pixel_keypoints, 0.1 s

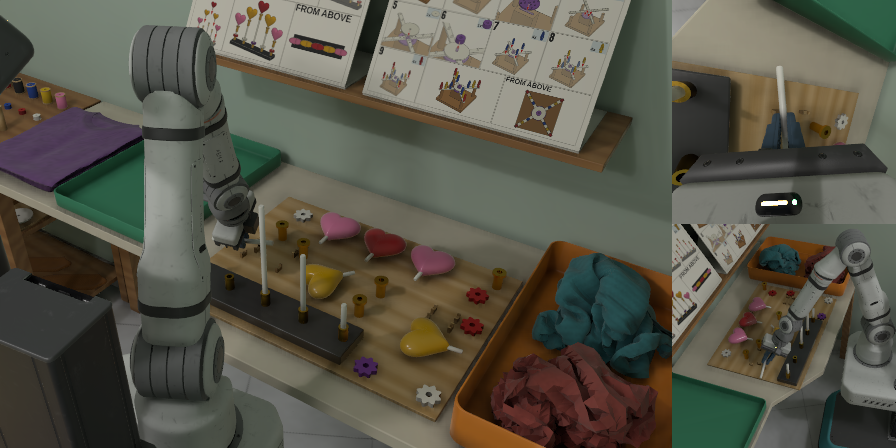R -193 31 1433, 2 44 90, 28 -86 42, 9. Base. Camera 1685, 2 -82 -57

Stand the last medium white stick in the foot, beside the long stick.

R390488490405531493408518490
